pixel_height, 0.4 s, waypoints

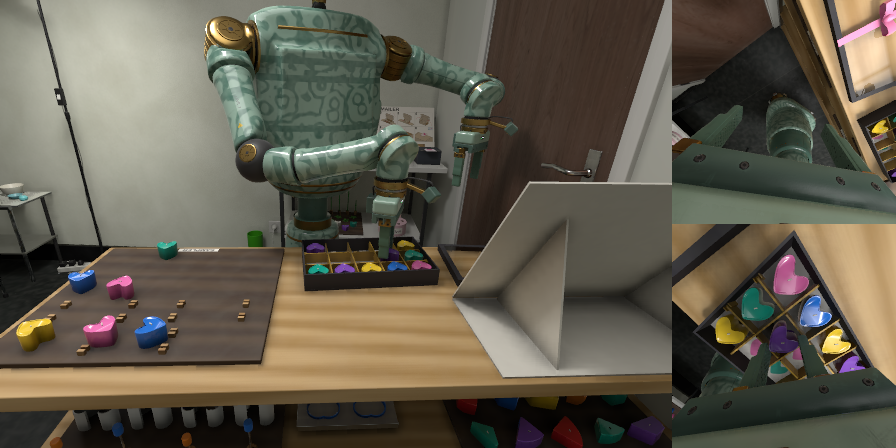R 114 319 674, 0 100 0, -31 0 -95, 40. L 351 218 906, -1 100 0, -66 -1 -75, 110. Base. Camera 366, 1 37 93, 100 -2 0

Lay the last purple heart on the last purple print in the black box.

R385249042500500500515 L465177149 B500500500
